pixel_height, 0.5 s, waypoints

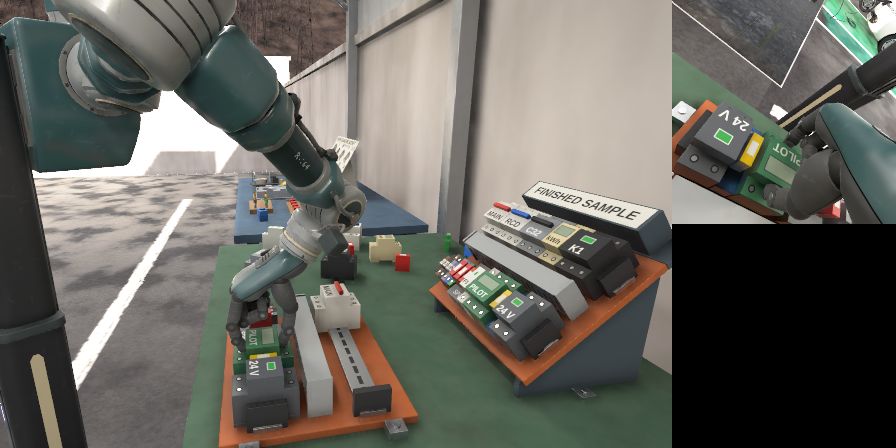R -104 314 516, 0 100 0, -98 0 -20, 25, tips 14 19 124, 15 74 125, 6 45 63, -10 43 56, -22 42 51. Base. Camera 390, 0 27 96, 100 0 0

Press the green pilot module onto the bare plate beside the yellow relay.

R262348062499500500486t501517496i502483497m500500500r500500500l500500500 B500500500
